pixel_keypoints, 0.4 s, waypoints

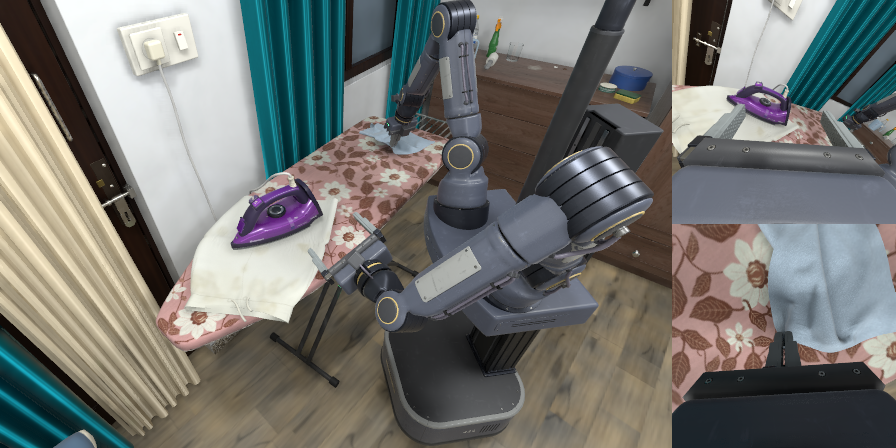R 225 -318 1415, -15 53 84, 90 -27 33, 2. L 0 26 754, -49 -53 69, 78 -62 7, 110. Camera 1615, 0 -74 -67

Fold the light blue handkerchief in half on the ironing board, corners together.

R585315492570355486575352492 L531570500523488500475546500
